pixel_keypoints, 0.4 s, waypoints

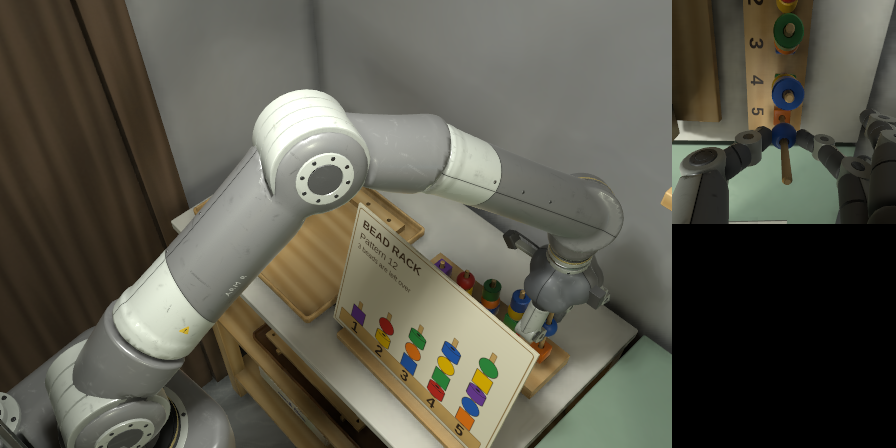R 336 154 1133, 8 61 79, 75 -55 36, 24, tips 0 -25 176, 30 95 177, 0 23 178, -30 102 174. Base. Camera 1116, -5 -64 -77

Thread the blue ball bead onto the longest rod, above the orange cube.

R716605531699672531711655526t500510497i500500499m500484495r500505497 B501500500
